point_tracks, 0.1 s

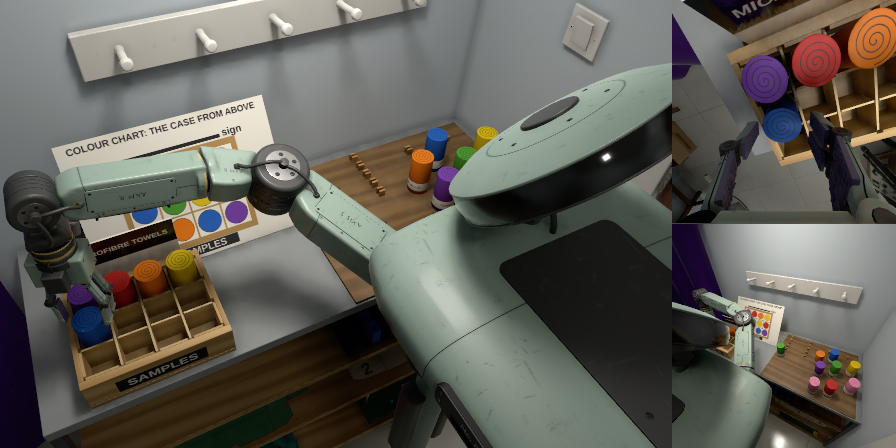R -430 149 930, -1 74 68, 99 -8 10, 64. Base. Camera 1709, 2 -68 -73
0: (60.7, 262.0, 0.849)
1: (58.5, 312.5, 0.926)
2: (109.2, 308.0, 0.934)
base: (0.000, 0.000, 0.000)

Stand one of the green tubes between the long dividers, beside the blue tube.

0: (74.3, 246.2, 0.848)
1: (71.5, 297.5, 0.926)
2: (121.8, 293.6, 0.933)
